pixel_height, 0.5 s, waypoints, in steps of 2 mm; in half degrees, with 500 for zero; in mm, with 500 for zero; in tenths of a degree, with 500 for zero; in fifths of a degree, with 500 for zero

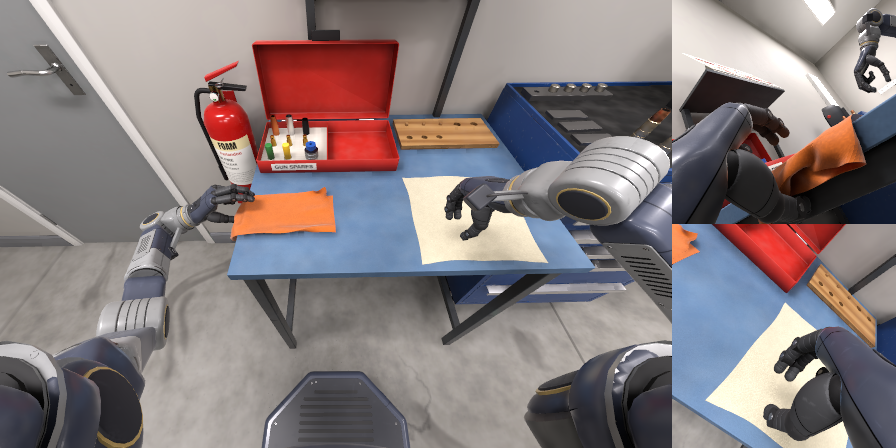R 242 380 297, 0 100 -1, -12 1 99, 35, tips 15 22 124, 24 72 125, 6 72 126, -10 40 66, -21 39 59. L -233 488 432, 92 34 21, -34 94 -7, 69, tips 15 -6 124, 24 -90 126, 6 -89 125, -10 -40 65, -21 -39 59. Base. Head 0 52. Camera 1340, 0 79 61, 100 0 0

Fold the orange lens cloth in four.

R459223480t500501500i500500500m500500500r500500500l500500500 L243207427500500500487t500492500i500506500m500507500r500500500l500499501 B500500500
